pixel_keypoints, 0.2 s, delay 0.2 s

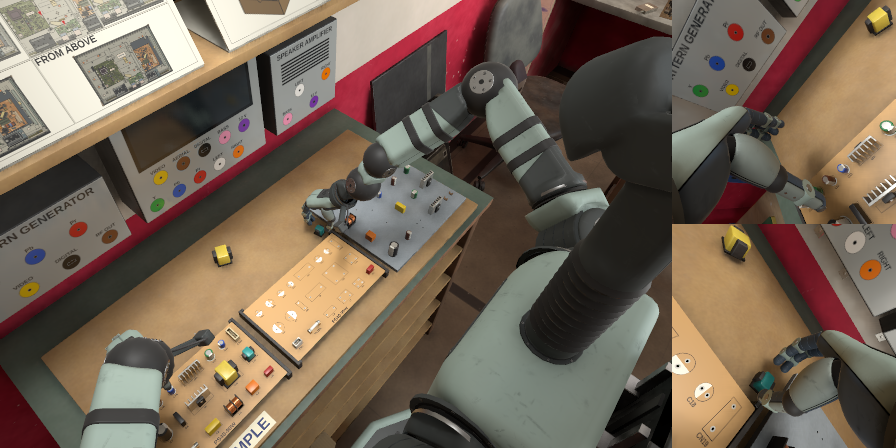R -39 -1 1093, -3 63 77, -86 -41 31, 32, tips 13 17 104, 20 61 106, 6 62 106, -8 34 55. L -309 230 764, -3 63 78, 75 52 -40, 81, tips 13 10 103, 18 -89 104, 3 -89 105, -11 -90 102. Base. Camera 904, 3 -63 -78

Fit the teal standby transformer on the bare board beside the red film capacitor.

R482452513491510513474498511t500502500i500498500m500497500r500500500 L289659500331738500295679500 B500500500
